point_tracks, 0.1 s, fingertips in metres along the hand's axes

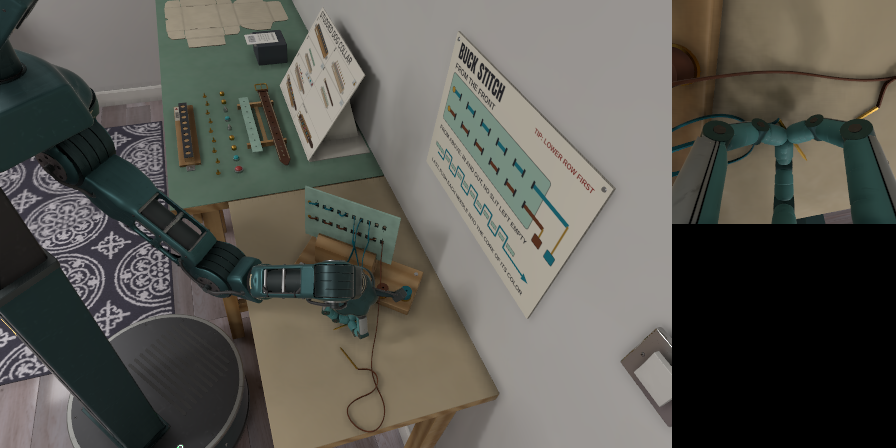R 29 211 993, -4 67 74, -57 59 -57, 0, tips 0 -6 137, 10 6 137, -6 3 137. Base. Camera 889, 4 -67 -74
0: (352.2, 289.5, 0.905)
1: (351.0, 318.0, 0.999)
2: (345.8, 324.6, 0.987)
3 thumb: (0.000, -0.006, 0.137)
4 index: (0.010, 0.006, 0.137)
5 middle: (-0.006, 0.003, 0.137)
base: (0.000, 0.000, 0.000)

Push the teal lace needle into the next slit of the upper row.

0: (352.0, 289.5, 0.904)
1: (351.4, 317.2, 1.000)
2: (345.0, 325.4, 0.986)
3 thumb: (0.000, 0.009, 0.125)
4 index: (-0.008, -0.004, 0.122)
5 middle: (0.013, -0.007, 0.120)
